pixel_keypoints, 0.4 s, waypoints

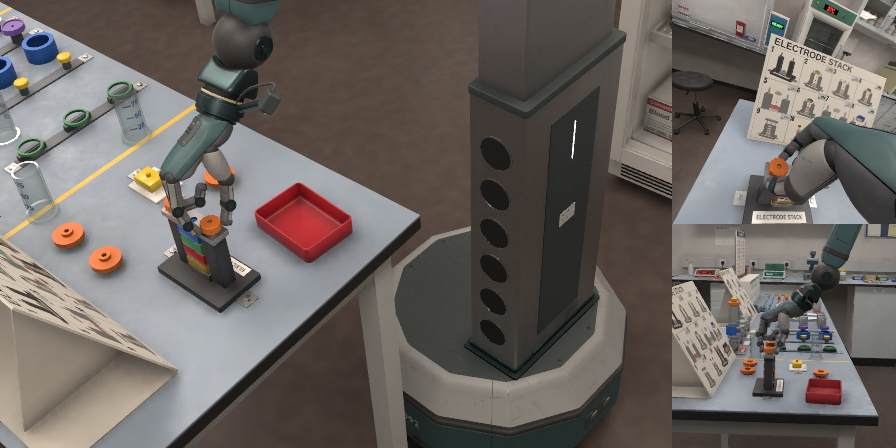R -164 -3 1247, 24 89 40, -90 35 -24, 14, tips 16 26 124, 15 67 125, 6 43 74. Base. Camera 1826, -10 -72 -69

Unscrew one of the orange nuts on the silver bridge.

R356358531382491499366496504t502525492i504474491m500500497 B500500500
